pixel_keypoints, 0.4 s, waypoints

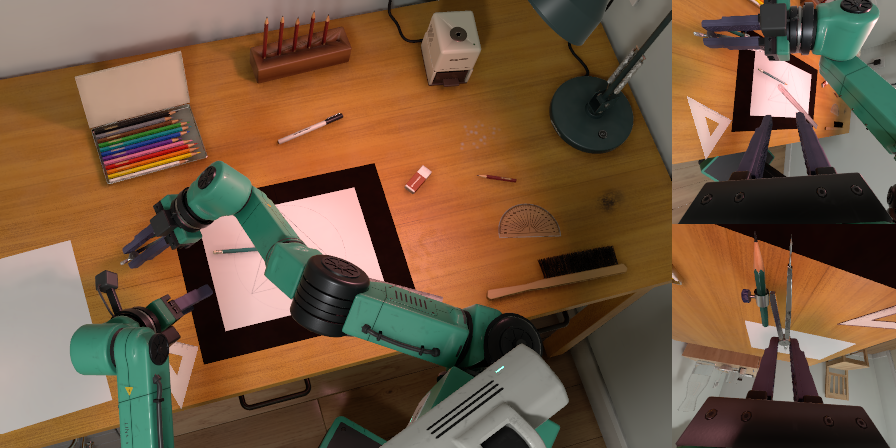R -339 52 1565, -71 48 51, 42 88 -23, 16. L -215 116 1419, 39 -21 90, 70 -56 -44, 35. Camera 1581, 11 -37 -92

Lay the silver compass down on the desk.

R321499503280530511281547512 L314647500370597500348626500
